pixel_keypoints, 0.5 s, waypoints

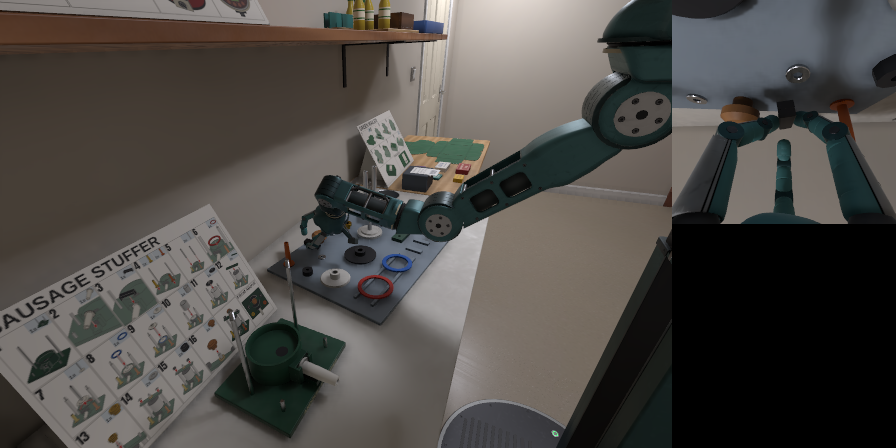R -74 44 991, -51 53 67, -80 0 -60, 25, tips 0 -15 153, 18 10 157, -24 14 153. Base. Camera 1414, -5 -88 -47

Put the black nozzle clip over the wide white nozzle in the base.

R512478532491516506486518508t500502499i495498498m500500500 B500500499
